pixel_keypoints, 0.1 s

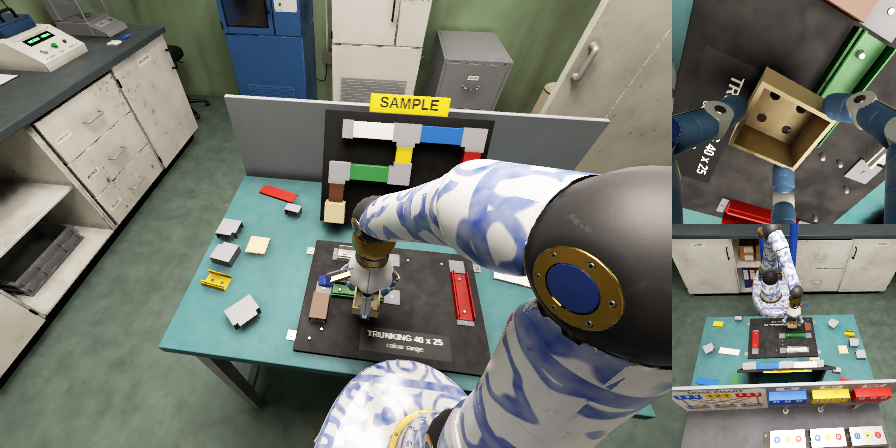R 68 157 655, 2 65 76, 18 -75 64, 60, tips 0 -37 146, 34 19 146, -34 19 146. Base. Camera 1553, 0 -65 -76

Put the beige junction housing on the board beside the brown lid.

R506577472504642482508600470t500508498i489494497m511494498
